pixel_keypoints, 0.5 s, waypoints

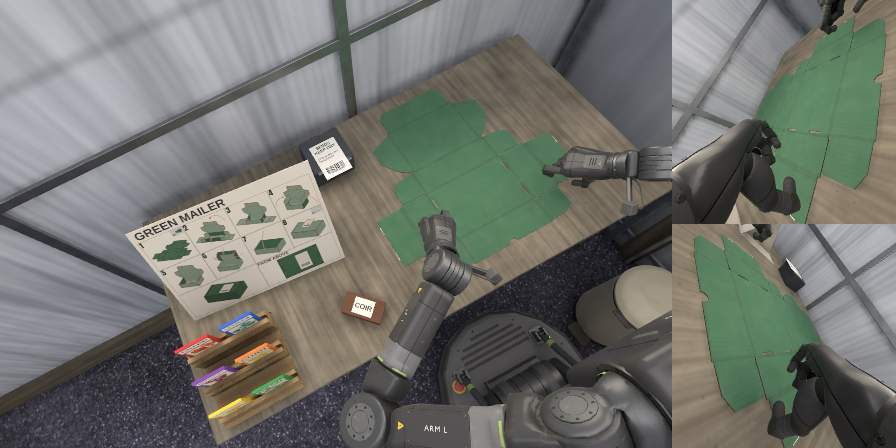R 575 -114 1031, 6 16 99, -94 -33 11, 29, tips 16 17 108, 16 78 107, 6 44 74, -10 40 66, -21 39 59. L 238 36 973, -5 21 98, -24 95 -22, 29, tips 16 -17 108, 16 -78 107, 6 -44 74, -9 -40 66, -21 -40 59. Base. Camera 1008, -11 -38 -92

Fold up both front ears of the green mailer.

R747416508732442507711432507t500500500i500501500m500500500r500500500l500500500 L614526541596553536599522537t500500500i500499500m500500500r500500500l500500500 B500500500
